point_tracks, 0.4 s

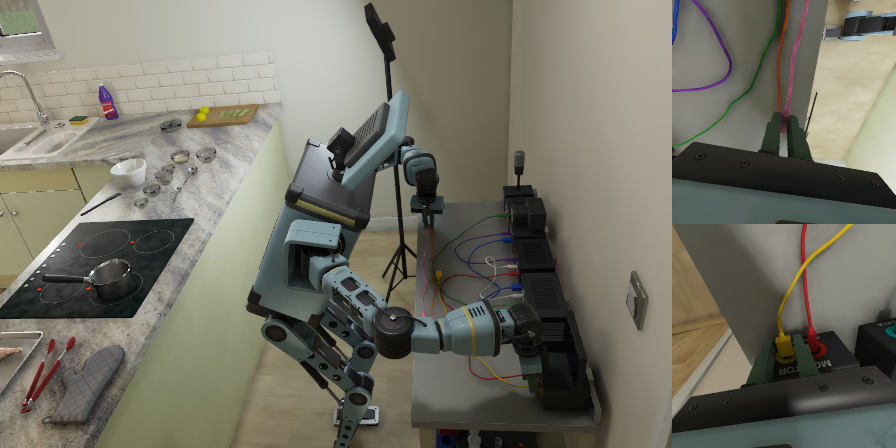R 500 404 1471, 26 83 50, 13 -55 83, 27. L 338 4 2095, 17 76 63, -94 -7 33, 11. Base. Camera 1239, -13 -84 -53
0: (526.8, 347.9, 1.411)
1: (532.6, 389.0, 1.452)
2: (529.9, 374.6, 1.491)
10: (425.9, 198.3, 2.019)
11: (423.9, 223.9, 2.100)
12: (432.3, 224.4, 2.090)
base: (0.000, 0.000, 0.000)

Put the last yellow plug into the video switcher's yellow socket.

0: (509.0, 320.3, 1.454)
1: (516.4, 360.2, 1.496)
2: (511.3, 347.1, 1.536)
10: (444.4, 184.9, 2.068)
11: (445.7, 210.2, 2.147)
12: (450.2, 211.7, 2.134)
